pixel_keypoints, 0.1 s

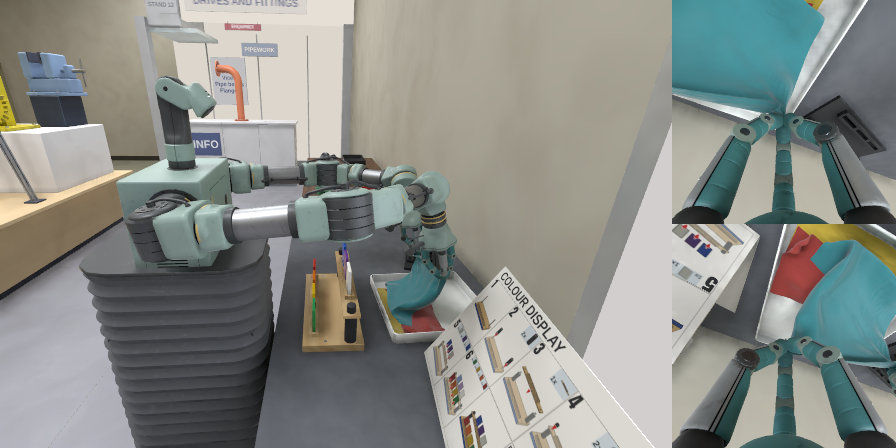R 283 132 863, 26 89 37, 4 -39 92, 0, tips 0 -2 148, 8 7 148, -6 6 149. L 268 80 1076, 26 90 36, -83 1 56, 0, tips 0 7 148, 6 -6 149, -7 -5 148. Base. Camera 617, 1 -93 -37

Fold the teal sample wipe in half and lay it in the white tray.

R603523509613585504611576512t500513492i484489489m517488488 L577493507581541510590541504t500484491i481513487m517511488
